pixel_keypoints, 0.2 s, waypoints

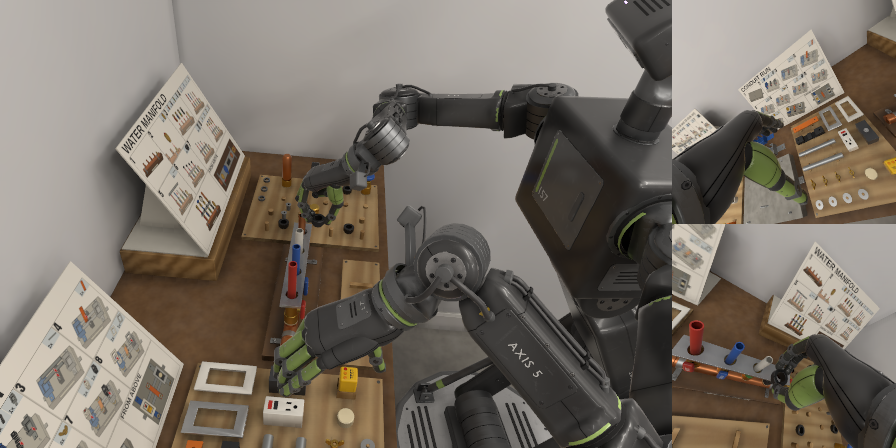R -35 -15 991, -10 76 64, -95 -27 18, 20, tips 15 29 124, 24 64 125, 6 64 125, -10 43 56, -22 42 51. L -4 176 608, -7 77 64, 99 0 11, 96, tips 15 12 123, 21 -106 124, 4 -106 125, -13 -107 122, -28 -104 102. Base. Camera 1635, 8 -77 -64

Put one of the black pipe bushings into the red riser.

R481421442483501448470497444t501511496i499493498m499495498r500500500l500500500 L503614500541708500449712500 B500500500
